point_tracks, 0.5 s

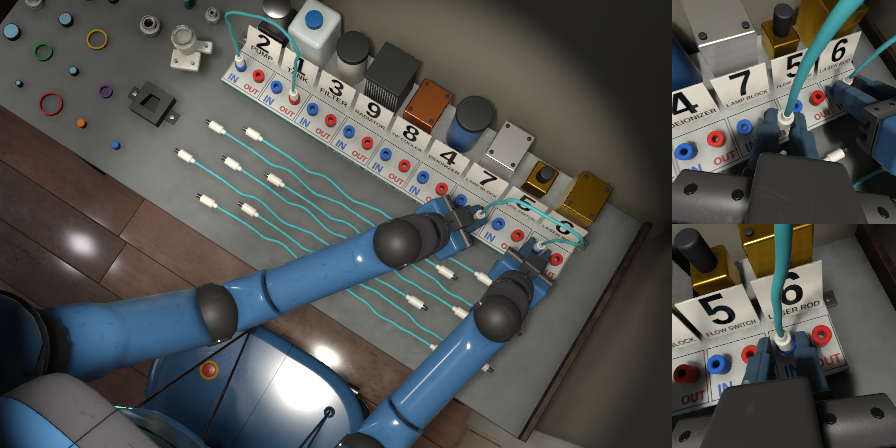R 360 50 1441, 47 -45 76, 77 62 -11, 24. L 242 -11 1395, 66 -19 73, 42 90 -15, 14. Base. Camera 1497, 0 -17 -99
0: (515.3, 284.3, 1.350)
1: (525.5, 242.9, 1.444)
2: (544.8, 258.1, 1.439)
10: (434.5, 229.6, 1.307)
11: (478.1, 225.2, 1.392)
12: (469.3, 207.7, 1.397)
base: (0.000, 0.000, 0.000)

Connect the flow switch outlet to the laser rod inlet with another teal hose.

0: (514.7, 311.5, 1.302)
1: (525.8, 267.3, 1.396)
2: (545.7, 283.4, 1.391)
10: (449.8, 237.1, 1.305)
11: (490.6, 228.2, 1.391)
12: (485.2, 217.8, 1.394)
